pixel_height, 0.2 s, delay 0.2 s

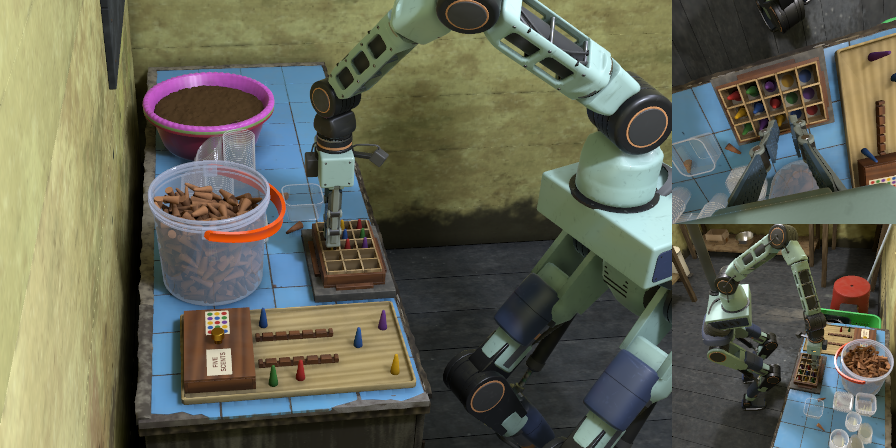R 22 1023 1553, 0 100 0, 14 -1 -99, 20. Base. Camera 1109, 2 54 84, 100 -3 0

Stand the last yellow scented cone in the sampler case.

R347255088500500500500 B500500500
